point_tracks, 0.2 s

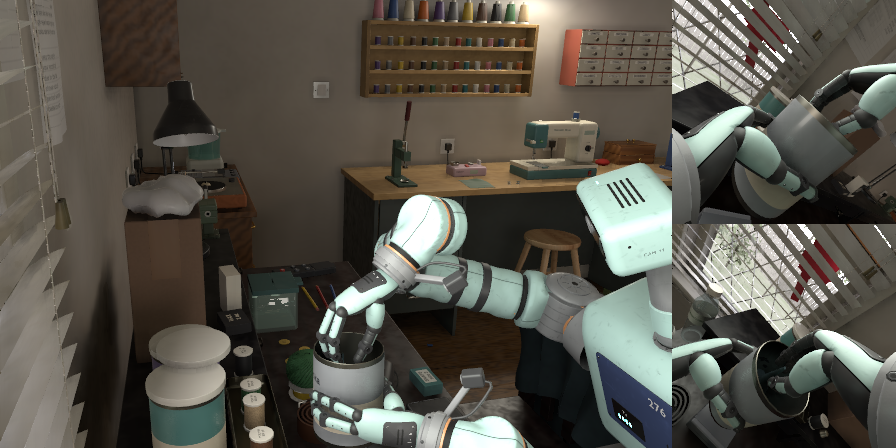R 17 171 780, -14 97 21, -92 -5 -40, 17, tips 12 26 105, 18 56 105, 4 54 105. L 18 218 790, -45 -27 85, 89 -11 44, 81, tips 12 12 102, 17 -88 104, 3 -86 106. Camera 539, 2 -96 -29
0: (362.2, 266.9, 0.755)
1: (361.1, 354.5, 0.788)
2: (335.3, 355.7, 0.773)
3: (0.012, 0.026, 0.105)
4: (0.018, 0.056, 0.105)
5: (0.004, 0.054, 0.105)
10: (398.8, 442.6, 0.688)
11: (381.7, 381.0, 0.812)
12: (314.1, 398.7, 0.767)
13: (0.012, 0.012, 0.102)
14: (0.017, -0.088, 0.104)
15: (0.003, -0.086, 0.106)

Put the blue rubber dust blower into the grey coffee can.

0: (363.2, 246.2, 0.748)
1: (361.5, 335.6, 0.780)
2: (336.3, 336.3, 0.766)
4: (0.018, 0.053, 0.105)
10: (399.2, 442.3, 0.688)
11: (379.1, 381.5, 0.810)
12: (317.7, 397.5, 0.769)
13: (0.011, -0.015, 0.106)
14: (0.016, -0.064, 0.108)
15: (0.004, -0.067, 0.107)
